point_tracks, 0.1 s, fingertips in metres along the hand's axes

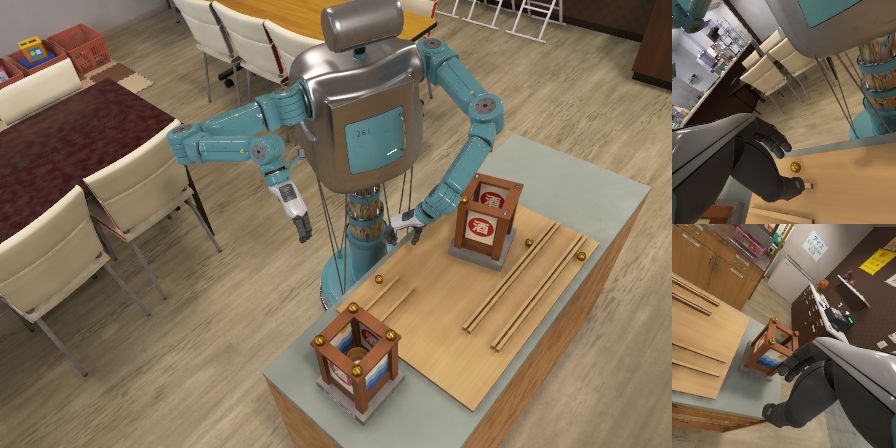R -91 12 1304, 10 68 72, 42 63 -65, 46, tips 15 16 124, 21 77 125, 5 77 125. L 202 48 1503, 10 68 73, 98 7 -20, 40, tips 15 -19 124, 23 -74 125, 6 -75 125. Base. Camera 2101, -10 -68 -73
0: (292.3, 193.9, 1.217)
1: (295.0, 219.7, 1.325)
2: (304.5, 236.0, 1.282)
3 thumb: (0.015, 0.016, 0.124)
4 index: (0.021, 0.077, 0.125)
5 middle: (0.005, 0.077, 0.125)
10: (403.1, 211.1, 1.416)
11: (413.4, 240.1, 1.497)
12: (393.1, 238.6, 1.509)
13 thumb: (0.015, -0.019, 0.124)
14 index: (0.023, -0.074, 0.125)
15 middle: (0.006, -0.075, 0.125)
base: (0.000, 0.000, 0.000)

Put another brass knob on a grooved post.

0: (292.2, 193.9, 1.217)
1: (295.0, 219.6, 1.325)
2: (304.5, 236.0, 1.282)
10: (394.1, 219.7, 1.425)
11: (404.6, 247.0, 1.510)
12: (384.3, 247.7, 1.515)
